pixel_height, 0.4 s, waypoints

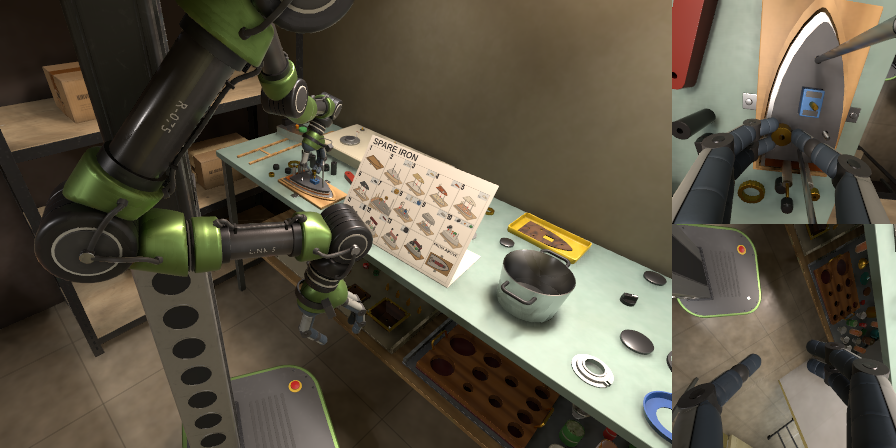R 31 623 514, 29 95 10, 89 -31 33, 49, tips 0 -34 146, 12 32 147, -12 32 147. L -52 712 1316, 0 100 1, -70 1 -71, 14, tips 0 16 145, 12 -14 146, -12 -16 146. Base. Camera 775, 3 59 81, 100 -4 0

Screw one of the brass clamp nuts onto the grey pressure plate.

R337329152500500500501t500500500i500500500m500500500 L312169063500500500486t500493498i500507498m500508497 B500500500
